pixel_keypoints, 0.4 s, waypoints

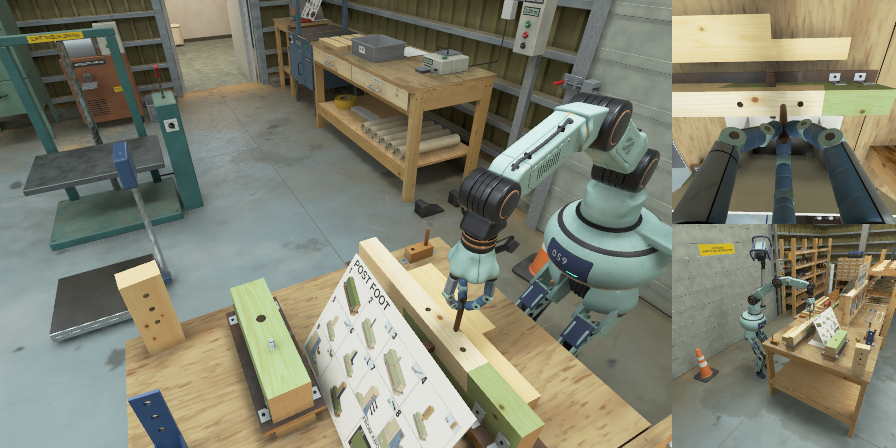R 256 156 791, 3 81 59, -10 59 -80, 6, tips 0 -11 146, 9 5 146, -11 6 146. Base. Camera 845, -2 -81 -58

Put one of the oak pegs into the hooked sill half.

R638552487627615485629626491t500515492i480490486m519489487 B500500500
